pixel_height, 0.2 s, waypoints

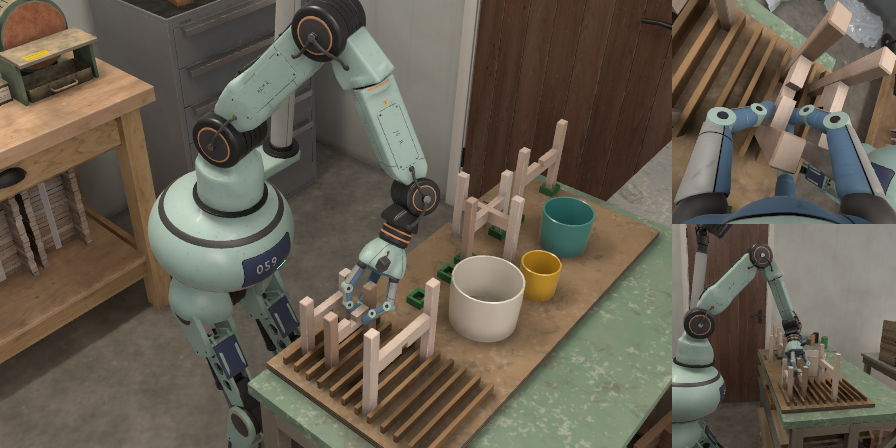R 35 1017 1056, -43 77 -48, -74 0 67, 10, tips 0 -19 145, 6 7 141, -6 7 141. Base. Camera 1118, 0 61 80, 100 1 0

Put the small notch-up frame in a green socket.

R357306117500500500490t500520490i491489494m509489494 B500500500
